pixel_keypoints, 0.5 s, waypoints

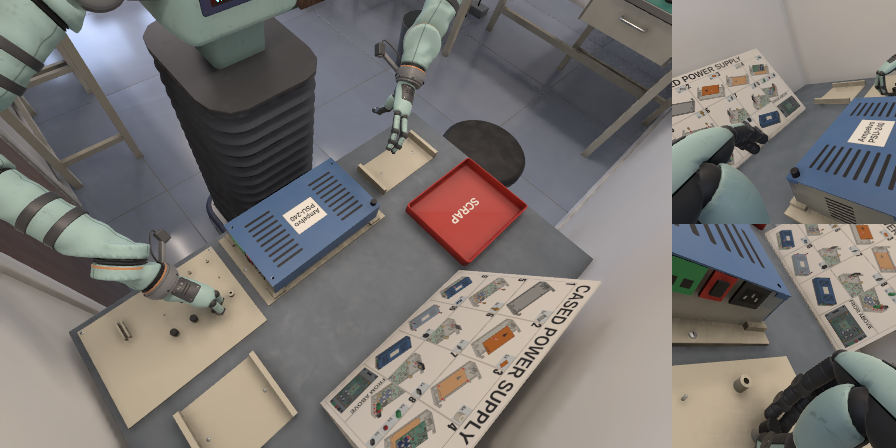R -250 162 697, -1 50 87, 95 29 -15, 10, tips 13 26 104, 18 49 106, 4 48 105. L 98 -208 781, -52 60 61, -17 -77 61, 81, tips 13 31 88, 18 -110 90, 3 -111 91. Base. Camera 731, 8 -47 -88

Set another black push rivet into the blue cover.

R355588500372616499381621501t501509497i499490497m500496498 L577295500t500500500i500500500m500500500 B500500500
